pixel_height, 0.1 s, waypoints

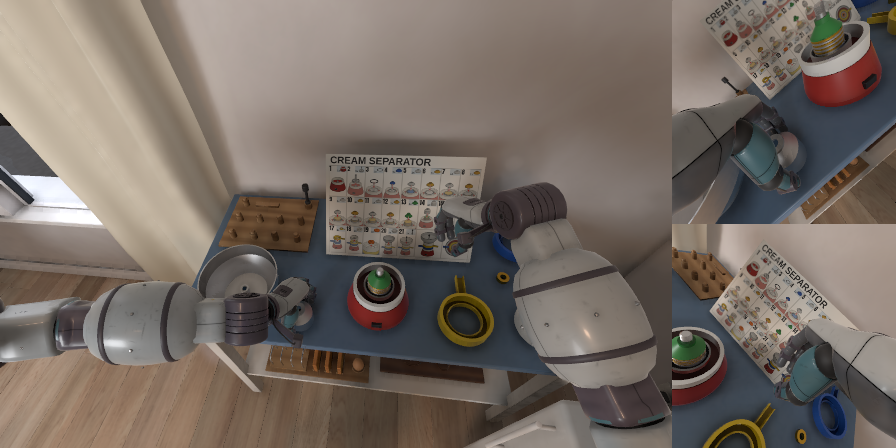R 237 624 460, 0 100 0, -24 0 97, 26, tips 21 35 153, 34 82 154, 9 81 154. L -140 778 361, 0 100 2, -34 2 -94, 77, tips 21 -9 154, 34 -107 155, 9 -107 155. Base. Camera 810, -4 76 65, 100 6 0

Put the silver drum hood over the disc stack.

R450241186500499500501t500500499i500501500m500501500 L298313033500500500491t500495500i500504500m500505500 B500500500
